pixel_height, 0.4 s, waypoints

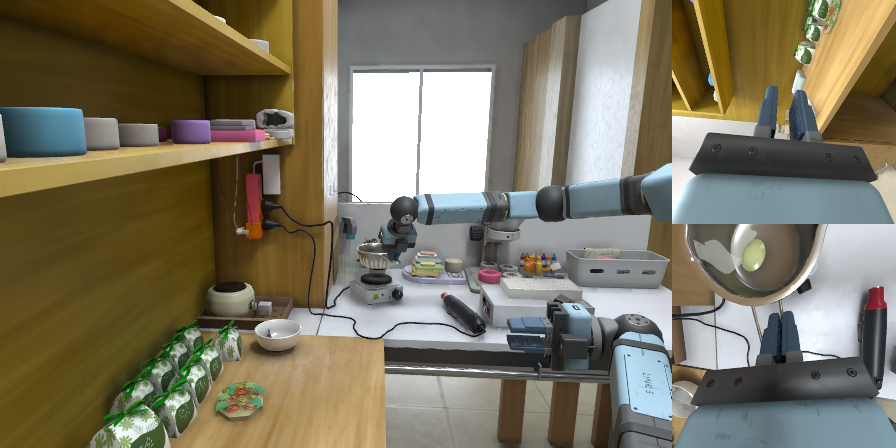R 167 362 1338, -10 84 53, 98 0 18, 2. L 292 327 715, -98 3 18, 3 100 -1, 18. Camera 535, 0 20 98, 100 0 0

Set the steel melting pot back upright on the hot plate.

R390261141501500500498 L515333208
